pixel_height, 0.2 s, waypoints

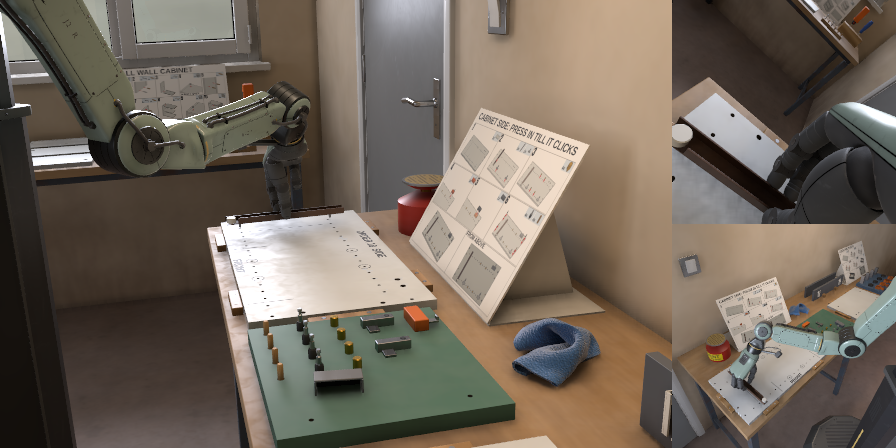R -125 416 1534, 9 100 1, -23 1 97, 17, tips 20 36 148, 31 72 150, 8 73 149, -13 51 67. Base. Camera 457, -1 28 96, 100 4 0

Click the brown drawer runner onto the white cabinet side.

R284210034501500500485t501513496i498491497m500494498r500499501 B500500500
